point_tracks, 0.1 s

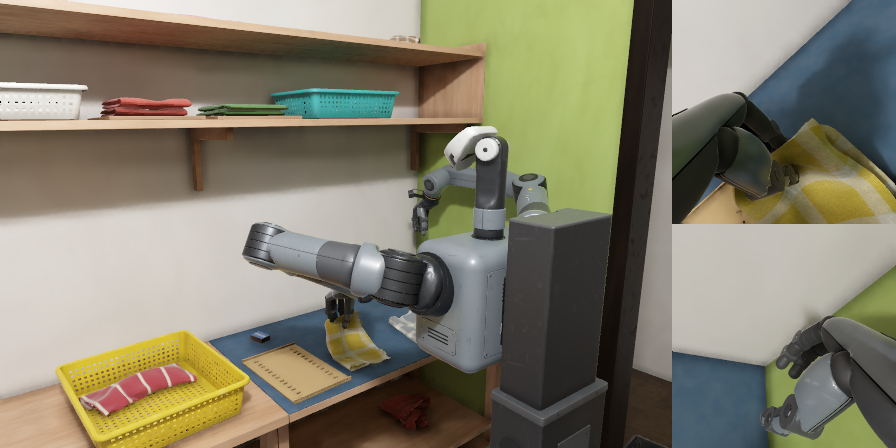R 317 22 1800, 2 98 20, -14 -20 97, 45, tips 17 16 124, 26 78 124, 6 78 125, -15 78 121. L 21 296 1451, 2 98 19, 53 15 -84, 2, tips 16 -35 124, 24 -54 125, 6 -53 126, -13 -48 121. Base. Camera 663, -2 -98 -20
0: (420.3, 197.0, 1.776)
1: (422.5, 230.6, 1.769)
2: (417.1, 227.0, 1.832)
3: (0.017, 0.016, 0.124)
4: (0.026, 0.078, 0.124)
5: (0.006, 0.078, 0.125)
6: (-0.015, 0.078, 0.121)
10: (341.2, 283.0, 1.427)
11: (343.8, 322.3, 1.441)
12: (339.9, 319.9, 1.460)
13: (0.016, -0.035, 0.124)
14: (0.024, -0.054, 0.125)
15: (0.006, -0.053, 0.126)
16: (-0.013, -0.048, 0.121)
base: (0.000, 0.000, 0.000)

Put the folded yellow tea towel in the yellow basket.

0: (420.3, 197.0, 1.775)
1: (422.5, 230.6, 1.768)
2: (417.0, 226.9, 1.832)
4: (0.027, 0.078, 0.125)
10: (341.2, 282.3, 1.427)
11: (343.7, 321.5, 1.442)
12: (340.1, 319.3, 1.458)
13: (0.020, -0.057, 0.115)
14: (0.023, -0.040, 0.119)
15: (0.006, -0.045, 0.122)
16: (-0.012, -0.047, 0.121)
